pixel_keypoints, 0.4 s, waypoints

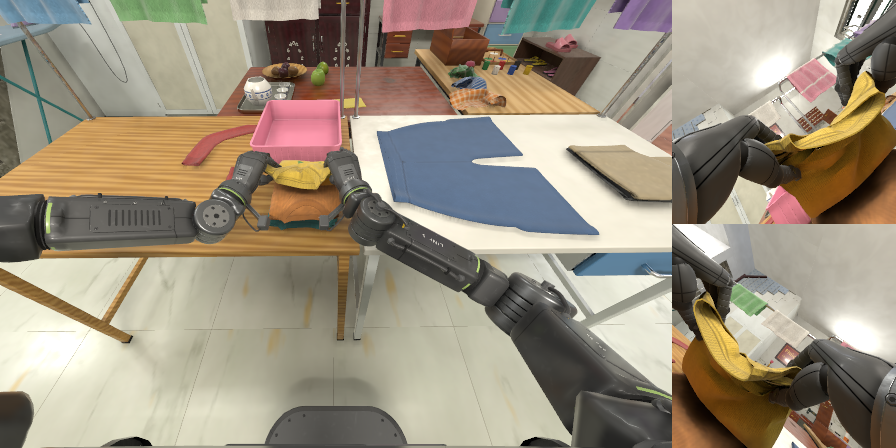R -17 -133 576, -28 -24 93, -19 -94 -29, 3, tips 13 28 106, 18 43 106, 8 44 107, -10 39 102, -23 74 92. L -144 -132 575, 28 -23 93, -18 94 29, 3, tips 14 -25 106, 22 -41 105, 3 -41 107, -11 -39 102, -23 -54 91. Base. Head 0 48. Camera 1249, 0 -67 -75

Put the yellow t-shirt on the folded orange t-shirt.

R508451531493448524492438529t504537481i497480490m497488494r500500500l500500500 L409450533440448526441438530t500477492i494511495m501508496r500499500l500500500
